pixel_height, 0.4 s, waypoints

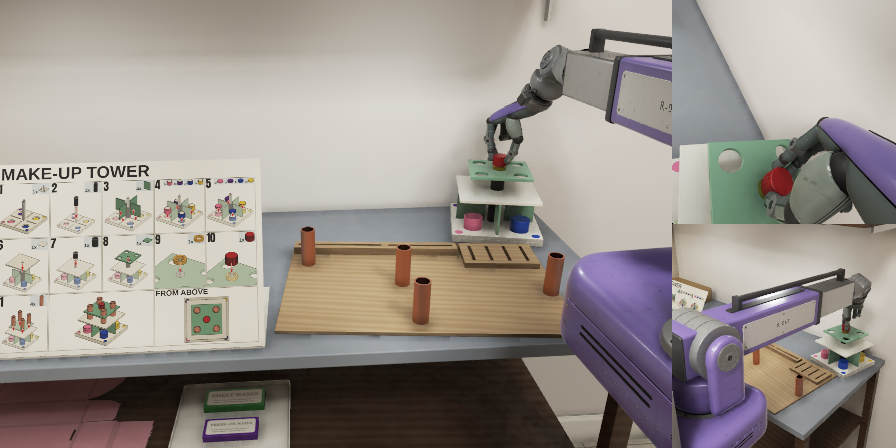R 357 366 1226, 0 100 -1, -59 1 81, 22, tips 15 28 122, 24 64 123, 6 66 122, -8 29 69, -16 30 59. Base. Camera 538, 0 39 92, 100 1 0

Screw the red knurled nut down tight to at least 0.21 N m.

R499155171500606499485t502514496i499493498m500495498r500500495l500501498 B500500500
